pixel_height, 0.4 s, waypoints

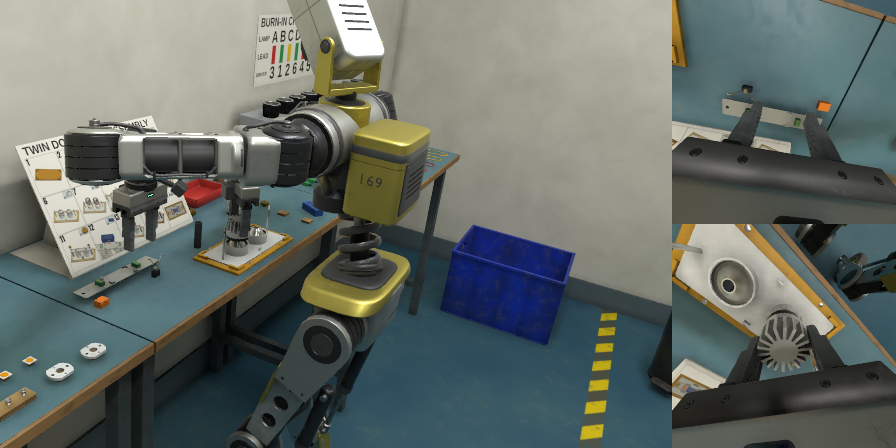R -159 633 1429, -1 100 0, 50 0 -87, 58. L -335 591 1208, -1 100 0, -43 0 -90, 54. Base. Camera 713, 5 38 92, 99 -13 0

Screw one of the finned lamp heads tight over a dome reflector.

R237228072500499500490 L139239122 B500500500
